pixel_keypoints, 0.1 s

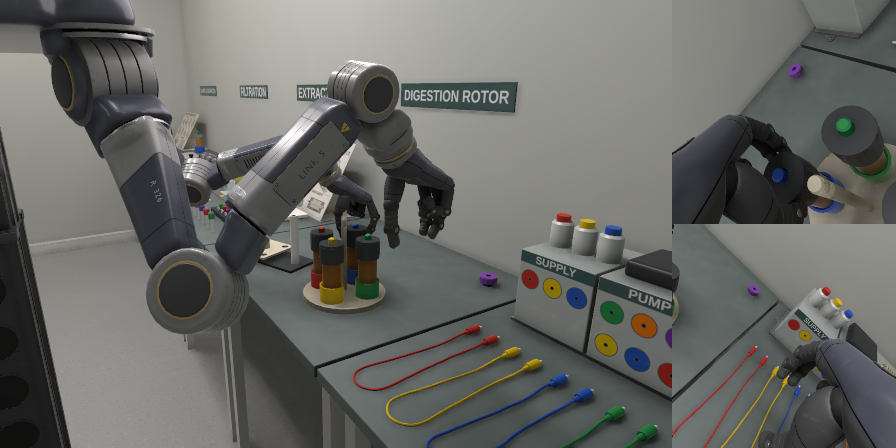R 113 14 687, 1 96 29, 78 -19 59, 57, tips 15 10 124, 24 83 125, 6 83 125, -10 40 66, -21 39 60. L 46 18 1077, 1 96 29, -98 7 -21, 44, tips 15 -17 124, 23 -76 125, 5 -75 124, -9 -40 61, -21 -40 56. Base. Camera 1245, -1 -96 -29

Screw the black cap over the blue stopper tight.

R578393501558521503590506499t500500500i501500500m500500500r500500500l500500500 L519439502508513513529515490t501481497i500509499m501507499r499500497l500499498 B500500500
